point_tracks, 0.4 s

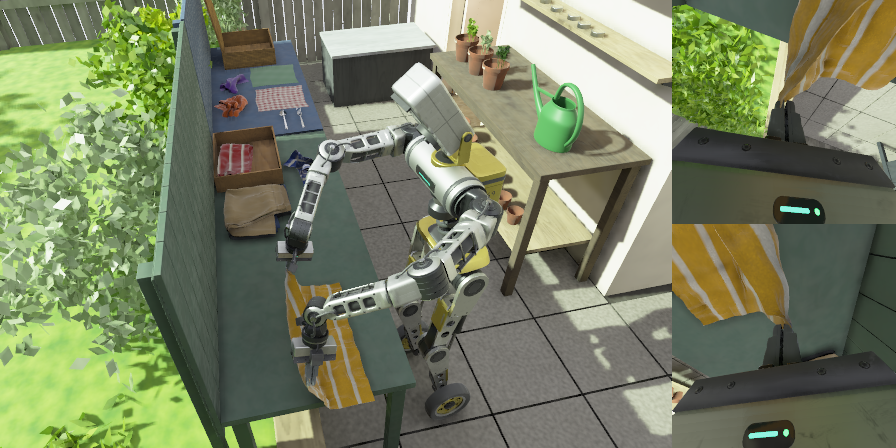R -151 141 1570, -22 59 78, -96 -1 -27, 2. L -67 415 1276, -10 94 33, 96 0 28, 2. Base. Camera 2112, -3 -75 -66
0: (294.5, 246.0, 1.476)
1: (292.1, 266.1, 1.573)
2: (285.5, 266.2, 1.567)
10: (313.4, 340.4, 1.236)
11: (313.7, 378.6, 1.279)
12: (305.6, 379.4, 1.273)
base: (0.000, 0.000, 0.000)

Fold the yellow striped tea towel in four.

0: (293.4, 247.6, 1.481)
1: (290.2, 267.6, 1.576)
2: (284.1, 267.7, 1.570)
10: (312.2, 342.0, 1.241)
11: (311.3, 380.3, 1.283)
12: (303.9, 380.8, 1.277)
